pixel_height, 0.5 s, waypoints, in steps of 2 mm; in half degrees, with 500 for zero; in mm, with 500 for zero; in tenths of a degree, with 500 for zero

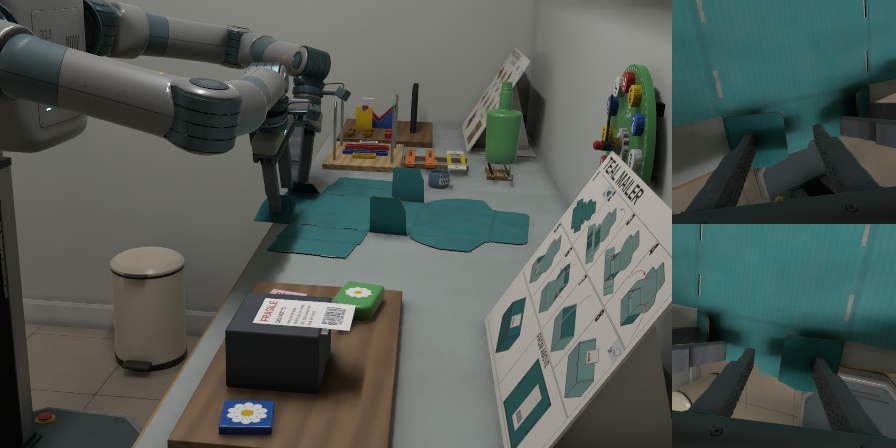R -102 447 1629, 8 93 36, -23 37 -90, 72. L -72 446 1748, -9 93 -36, -22 -37 -90, 72. Base. Camera 1332, 1 30 95, 100 -3 0

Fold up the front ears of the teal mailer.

R278188449500500500499 L299172449500500500499 B500500500
